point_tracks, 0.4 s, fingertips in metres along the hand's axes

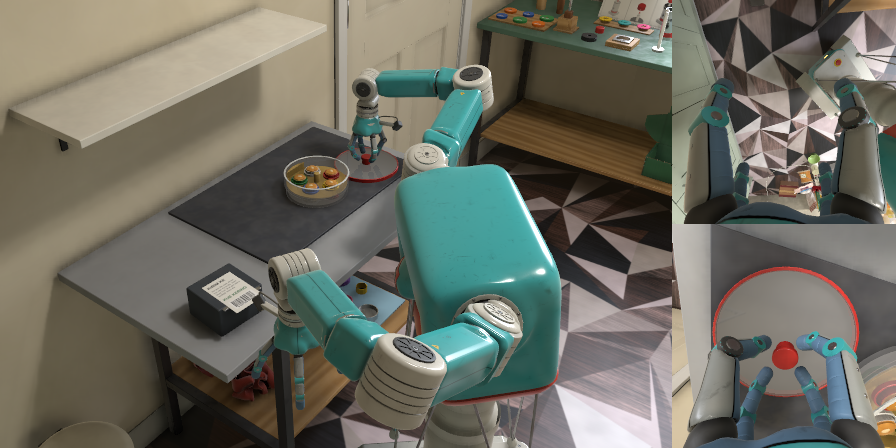R 88 -196 2083, 2 81 58, -92 24 -30, 41, tips 0 -27 123, 27 0 123, 0 27 123, -27 0 123. L -64 252 1271, 0 82 58, -8 -58 81, 126, tips 0 73 123, 73 0 123, 0 -73 123, -73 0 123. Base. Camera 1081, 0 -82 -57
0: (366.3, 115.0, 2.013)
1: (376.0, 151.0, 2.092)
2: (356.3, 155.6, 2.073)
3 thumb: (0.000, -0.027, 0.123)
4 index: (0.027, 0.000, 0.123)
5 middle: (0.000, 0.027, 0.123)
6 ring: (-0.027, 0.000, 0.123)
10: (295.7, 317.6, 1.202)
11: (296.3, 339.5, 1.331)
12: (299.3, 402.2, 1.212)
13 thumb: (0.000, 0.073, 0.123)
14 index: (0.073, 0.000, 0.123)
15 middle: (0.000, -0.073, 0.123)
16 ring: (-0.073, 0.000, 0.123)
base: (0.000, 0.000, 0.000)

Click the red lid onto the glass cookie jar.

0: (365.7, 119.8, 2.022)
1: (372.2, 156.3, 2.098)
2: (358.2, 159.4, 2.084)
3 thumb: (0.000, -0.018, 0.123)
4 index: (0.018, 0.000, 0.123)
5 middle: (0.000, 0.018, 0.123)
6 ring: (-0.021, 0.000, 0.123)
